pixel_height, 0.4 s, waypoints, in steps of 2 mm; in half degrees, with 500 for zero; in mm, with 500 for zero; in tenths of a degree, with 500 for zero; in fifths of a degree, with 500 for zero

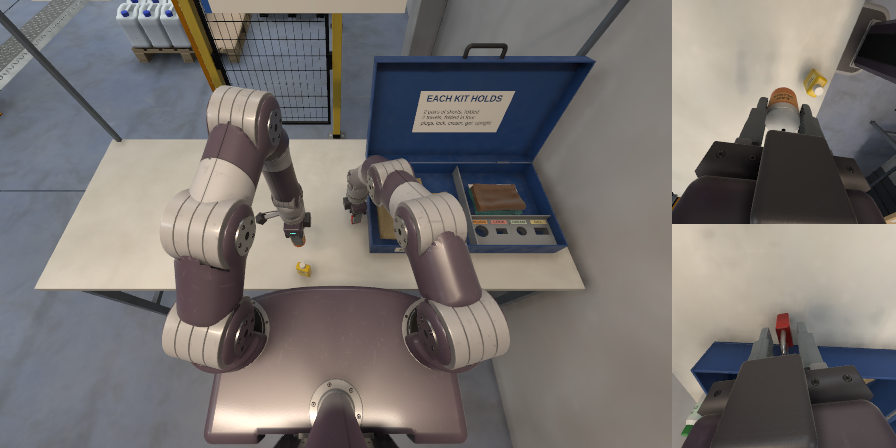R 73 895 510, 0 100 -1, -24 1 97, 37. L -117 769 369, 1 100 0, -1 0 -100, 45. Base. Head 0 62. Camera 1749, 0 88 47, 100 0 0

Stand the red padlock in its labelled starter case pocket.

R354215423500500500500 L298233490500500500495 B500500500
